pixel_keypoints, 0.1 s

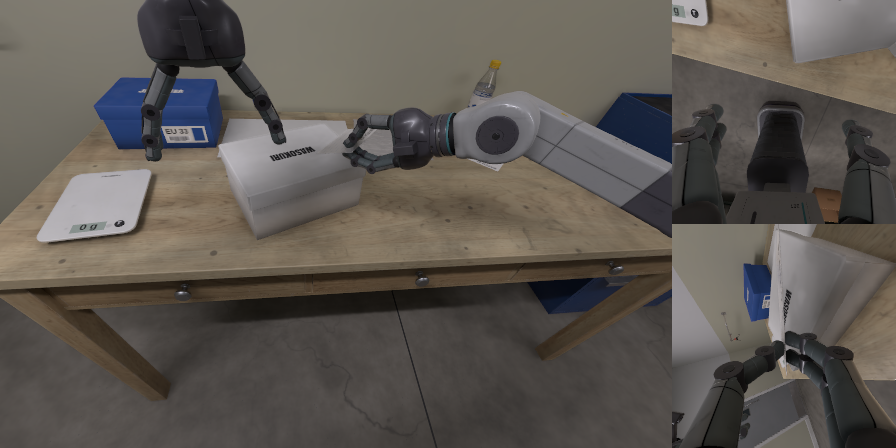R 30 -139 513, -78 -7 62, 31 82 48, 0, tips 0 -6 145, 12 7 146, -12 7 146. L -148 -108 361, -8 70 71, 95 -17 28, 126, tips 0 75 145, 12 -74 147, -12 -74 147. Camera 468, 7 -70 -71

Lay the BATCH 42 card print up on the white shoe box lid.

R546360534486368525489383525t500508496i500494498m500493497 L355201497440364498317380498
